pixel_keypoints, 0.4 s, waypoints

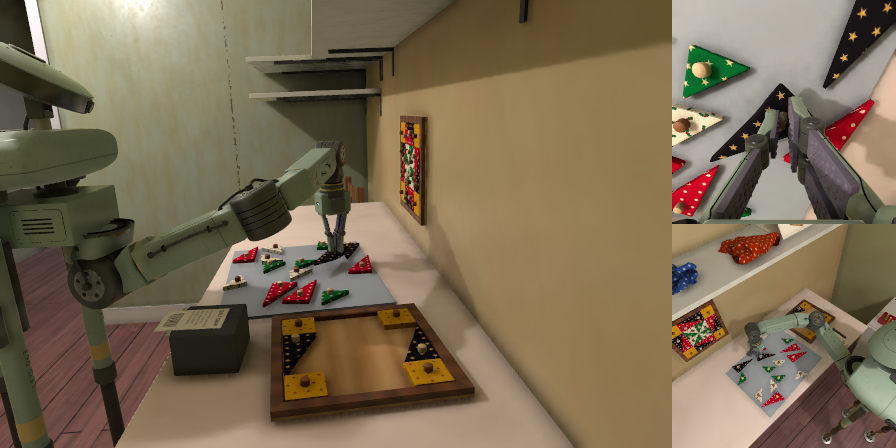R -4 57 1215, 5 97 25, 91 -14 39, 8. Base. Camera 426, -4 -97 -25

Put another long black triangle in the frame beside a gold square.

R500460445494530448508527445 B499500500
